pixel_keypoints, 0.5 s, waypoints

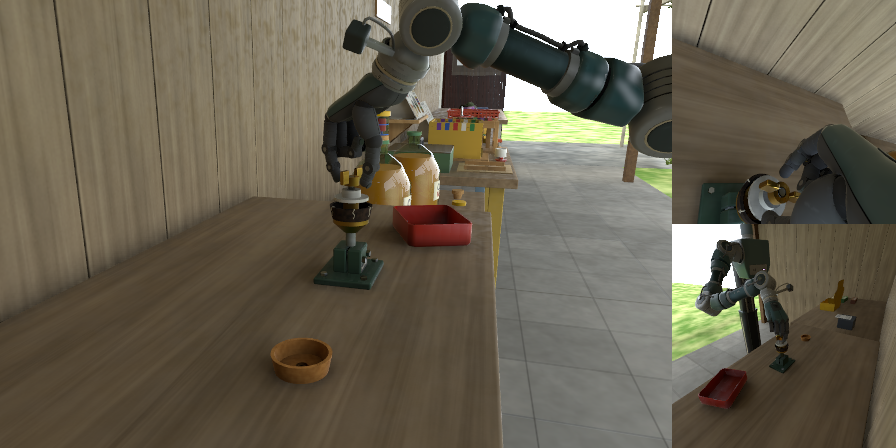R 21 -66 711, 0 96 27, -71 -19 68, 22, tips 15 21 124, 15 73 125, 6 44 74, -10 40 66, -22 39 60. Camera 269, 1 -96 -26

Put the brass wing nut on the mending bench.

R515289506523428512507423500t500510500i500489500m500499500r501500500l500500500
